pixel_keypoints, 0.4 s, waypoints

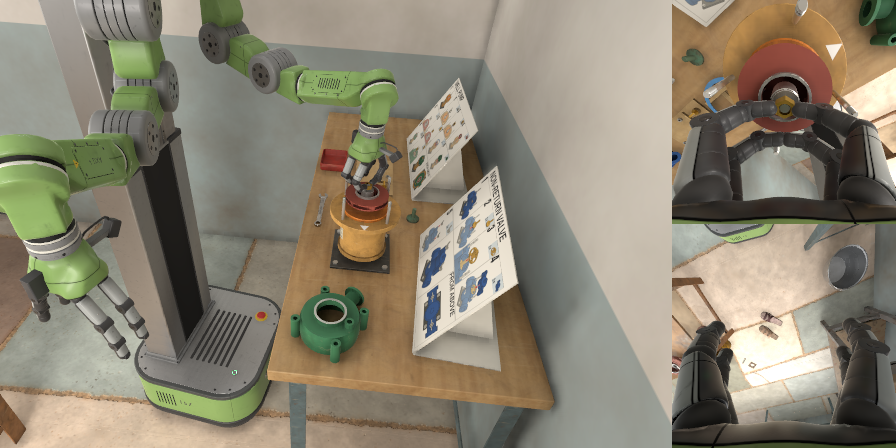R -354 143 649, -5 78 62, 92 28 -28, 126, tips 18 -74 147, 18 74 147, -18 74 147, -18 -74 147. L 66 -99 1132, -10 75 65, -68 43 -59, 13, tips 18 15 130, 18 -15 131, -18 -6 127, -18 6 127. Base. Camera 836, 5 -78 -62

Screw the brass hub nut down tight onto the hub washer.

R230556500i500500500m500500500r500500500 L532379501523442505528438497t500492496i500514492m500507496r500493496 B500500500
